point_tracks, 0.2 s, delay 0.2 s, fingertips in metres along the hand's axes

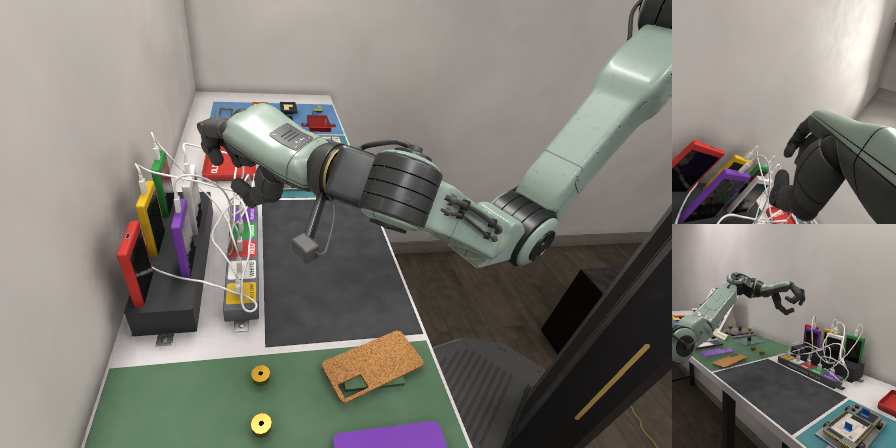R -151 -69 538, -59 23 77, -57 -80 -20, 12, tips 22 35 129, 23 79 131, 8 53 89, -14 49 80. Base. Camera 532, 9 -79 -61
0: (264.7, 138.9, 0.445)
1: (232.7, 182.4, 0.542)
2: (218.3, 163.4, 0.535)
3 thumb: (0.022, 0.035, 0.129)
4 index: (0.023, 0.079, 0.131)
5 middle: (0.008, 0.053, 0.089)
6 ring: (-0.014, 0.049, 0.080)
base: (0.000, 0.000, 0.000)

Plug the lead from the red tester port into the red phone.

0: (240.8, 175.7, 0.439)
1: (224.7, 228.0, 0.534)
2: (216.7, 207.5, 0.540)
4 index: (0.023, 0.078, 0.131)
5 middle: (0.008, 0.053, 0.090)
